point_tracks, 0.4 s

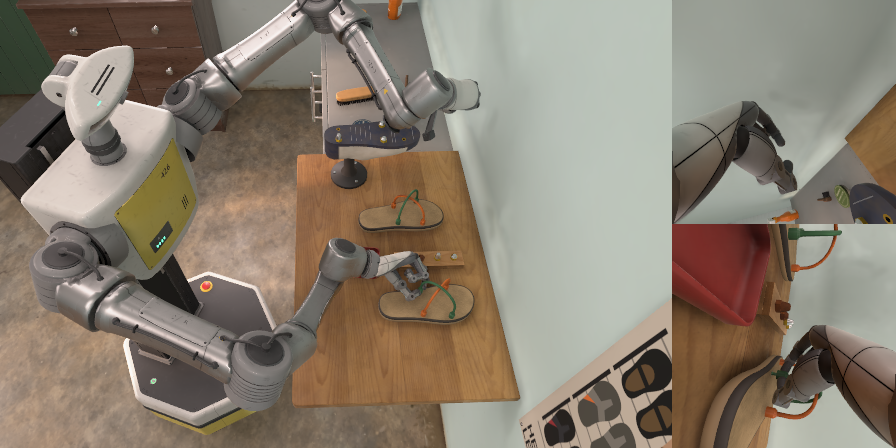R 208 163 1141, 64 75 13, 68 -64 35, 0, tips 18 40 121, 19 63 123, 7 49 68, -11 47 60. L 282 -292 1160, -6 -15 99, -99 13 -4, 13, tips 16 -30 122, 18 -72 124, 7 -47 80, -11 -43 71. Base. Camera 1063, 0 -58 -81
0: (389.8, 253.7, 1.125)
1: (418.6, 293.6, 1.137)
2: (423.7, 287.8, 1.144)
3: (0.018, 0.040, 0.121)
4: (0.019, 0.063, 0.123)
5: (0.007, 0.049, 0.068)
6: (-0.011, 0.047, 0.060)
10: (466.3, 98.3, 1.042)
11: (443.3, 104.7, 1.160)
12: (456.6, 103.1, 1.161)
13: (0.016, -0.030, 0.122)
14: (0.018, -0.072, 0.124)
15: (0.007, -0.047, 0.080)
16: (-0.011, -0.043, 0.071)
base: (0.000, 0.000, 0.000)

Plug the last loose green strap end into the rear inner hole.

0: (389.3, 255.9, 1.134)
1: (417.6, 295.6, 1.146)
2: (422.7, 289.9, 1.153)
3: (0.021, 0.065, 0.111)
4: (0.024, 0.039, 0.108)
5: (0.007, 0.048, 0.067)
10: (466.4, 98.3, 1.042)
11: (443.4, 104.7, 1.160)
12: (456.6, 103.1, 1.161)
13: (0.017, -0.030, 0.122)
15: (0.007, -0.046, 0.080)
16: (-0.011, -0.043, 0.070)
